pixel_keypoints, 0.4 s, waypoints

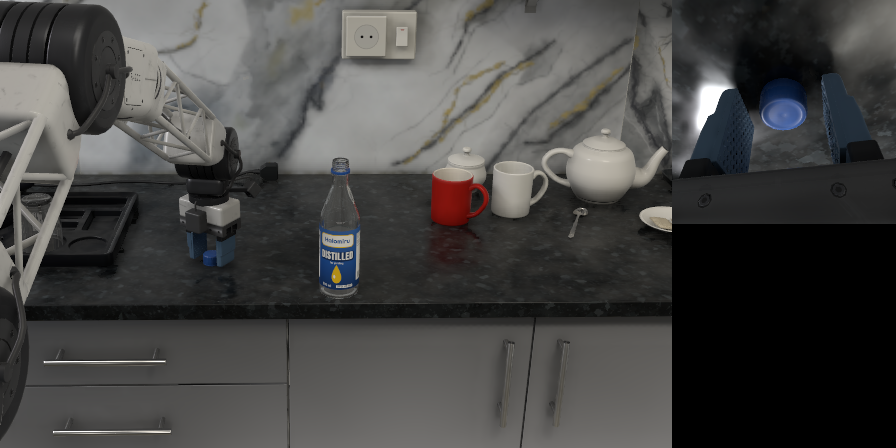R -220 51 1632, -1 92 40, 85 22 -48, 50. Camera 723, 1 -92 -40

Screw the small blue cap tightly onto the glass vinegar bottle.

R373450501372541493380545508
